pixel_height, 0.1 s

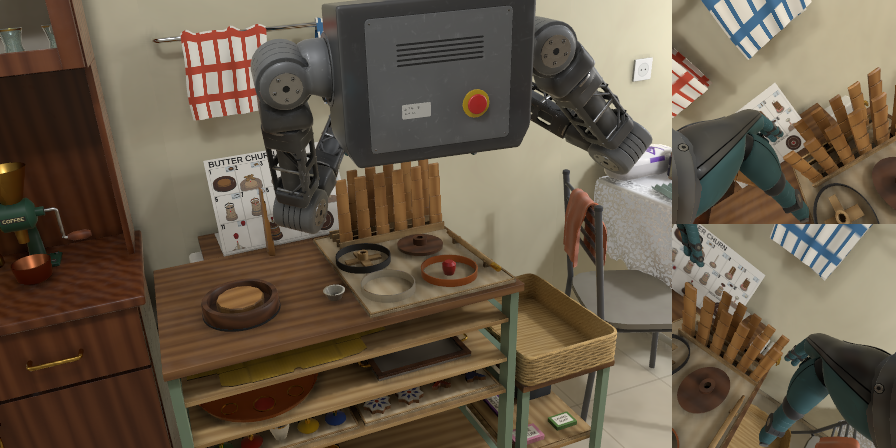R 310 448 1575, 1 100 -1, -36 1 93, 96, tips 15 -12 123, 21 106 124, 4 106 125, -13 107 122. L 8 450 1554, 0 100 0, 32 0 -95, 96, tips 15 12 123, 21 -106 124, 4 -106 125, -13 -107 122. Base. Camera 749, -3 38 92, 100 8 0

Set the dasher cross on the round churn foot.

R461145301500500500500t500500500i500500500r500500500 L351156299500500500500m500500500r500500500 B506451549
